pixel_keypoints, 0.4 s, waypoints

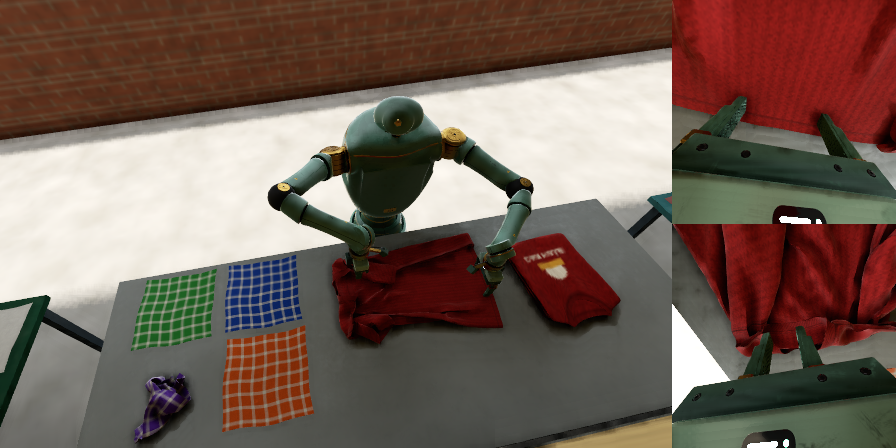R 78 174 1205, 0 63 78, 18 77 -62, 33. L 557 218 1254, 4 62 78, -8 -78 62, 100. Base. Camera 1955, -4 -62 -78

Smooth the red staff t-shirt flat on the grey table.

R523558520515576515517594515 L654559502638563502649605502
